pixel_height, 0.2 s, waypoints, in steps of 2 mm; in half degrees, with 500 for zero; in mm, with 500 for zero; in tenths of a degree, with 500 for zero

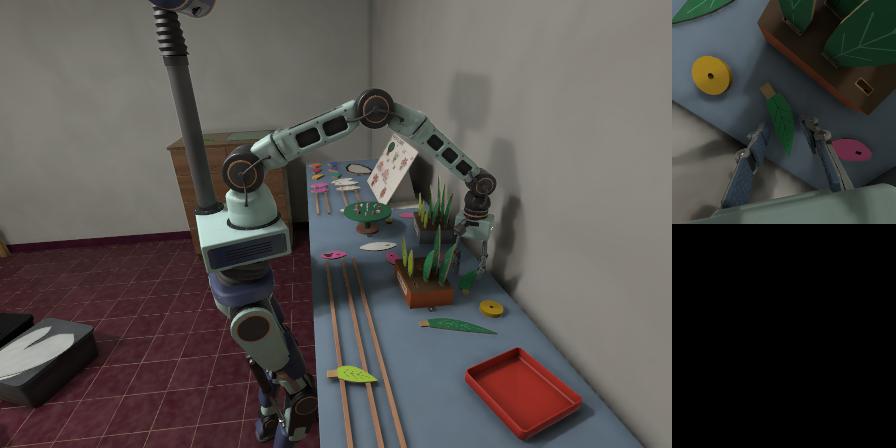R 378 596 880, 1 100 0, -84 1 54, 53. Base. Camera 1460, -2 43 90, 100 4 0

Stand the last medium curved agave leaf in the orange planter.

R467268432500500500500 B500500500
